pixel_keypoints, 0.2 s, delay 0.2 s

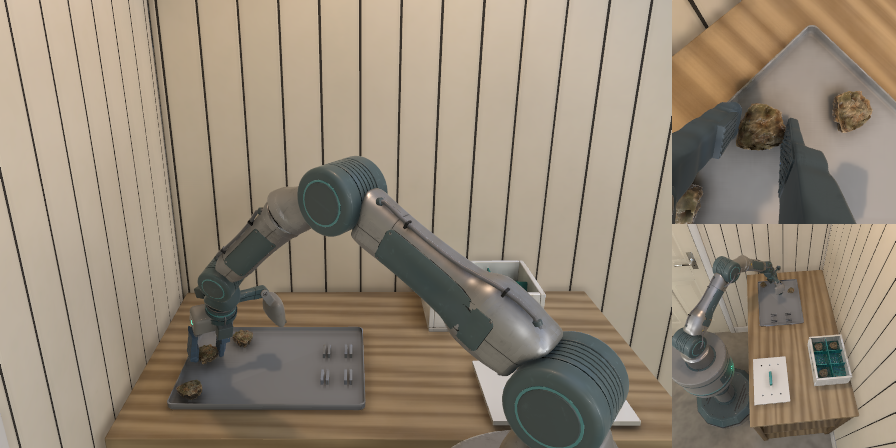R -266 280 1308, -18 71 68, 90 -16 41, 45. Base. Camera 755, -2 -94 -35

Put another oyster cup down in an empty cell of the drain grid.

R408592498395645504419639496 B500500500
